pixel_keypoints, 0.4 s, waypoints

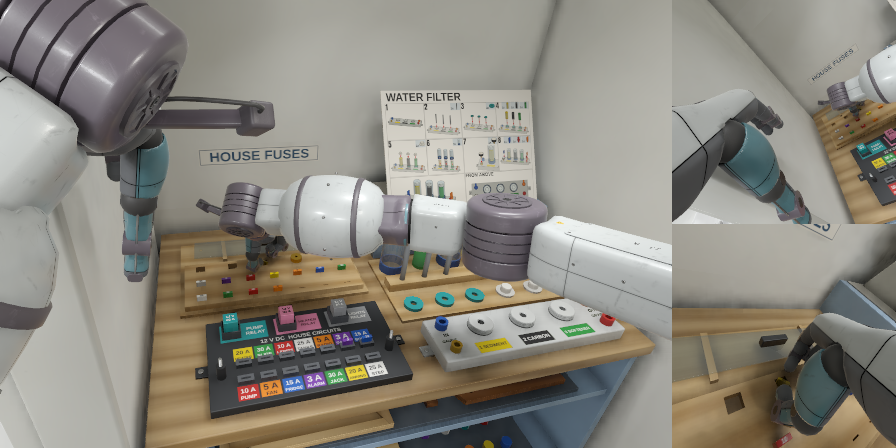R -164 87 1044, -16 78 60, 49 -46 74, 11, tips 24 36 134, 26 80 135, 9 54 93. L -207 -14 459, -26 72 65, 32 70 -64, 119, tips 22 14 152, 30 -130 154, 6 -130 154. Base. Camera 650, 7 -85 -52

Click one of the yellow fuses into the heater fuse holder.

R433497502426561505432553500t500500499i500499500m500500499 L293323501 B499500500
